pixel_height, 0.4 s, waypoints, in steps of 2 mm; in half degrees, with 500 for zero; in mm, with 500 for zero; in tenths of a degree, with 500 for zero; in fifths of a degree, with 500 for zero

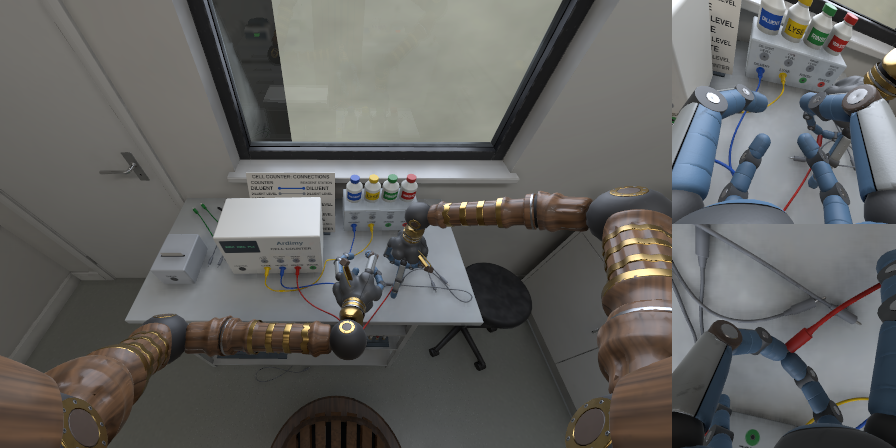R 243 874 522, 0 100 0, -93 0 36, 0, tips 0 -9 163, 125 0 173, 0 9 163, -127 0 172. L 80 721 438, 19 37 91, 46 -85 25, 57, tips 0 38 179, 38 0 179, 0 -38 179, -38 0 179. Base. Head 0 50. Camera 1742, 0 77 64, 100 0 0

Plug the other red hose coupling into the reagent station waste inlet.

R400265435500500500500t500507494i491500504m500490493r507500503 L361263510500500500499t500499500i500500500m500500500r500500500 B500500500
